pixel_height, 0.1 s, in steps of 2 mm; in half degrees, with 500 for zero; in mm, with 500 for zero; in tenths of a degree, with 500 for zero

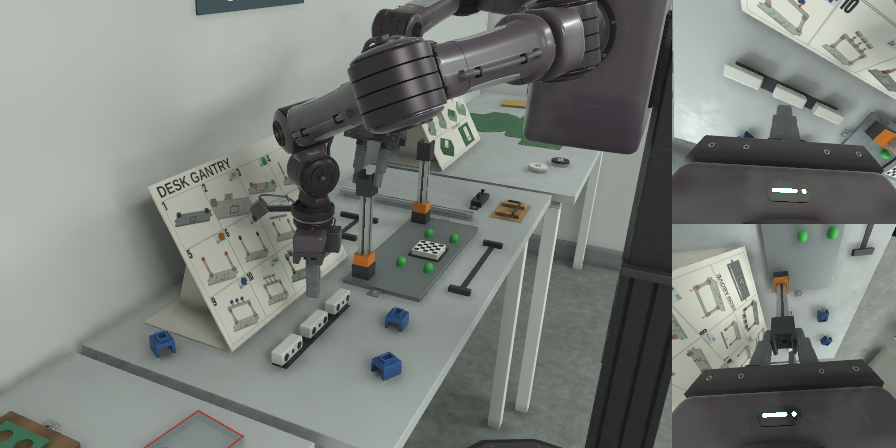R 68 404 1185, -15 94 -29, 89 0 -46, 32. L -29 526 969, 1 100 0, 13 0 99, 0. Base. Camera 1399, 1 39 92, 100 -2 0

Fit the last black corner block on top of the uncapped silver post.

R366183493500500500468 B500500500
